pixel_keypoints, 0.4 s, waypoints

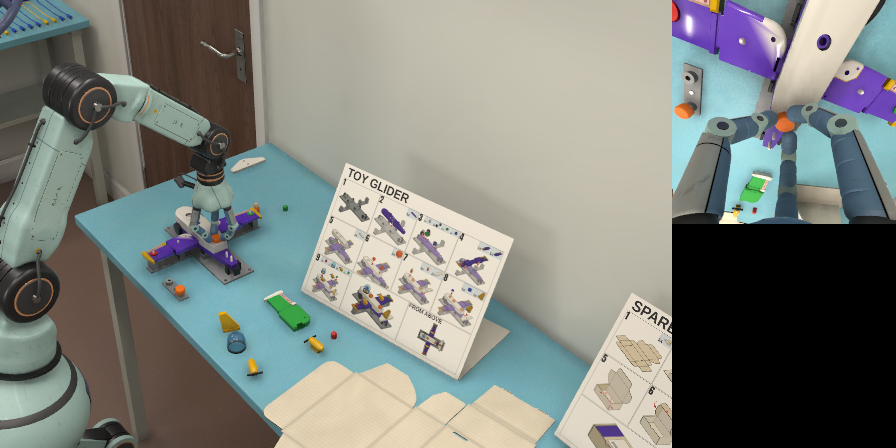R -271 25 2099, 0 82 57, 87 -28 40, 18, tips 0 -17 145, 18 2 145, -10 13 144. Base. Camera 1300, 0 -82 -57

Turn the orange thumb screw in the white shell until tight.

R376450501368523498393510503t500489501i508513502m487501503 B500500500
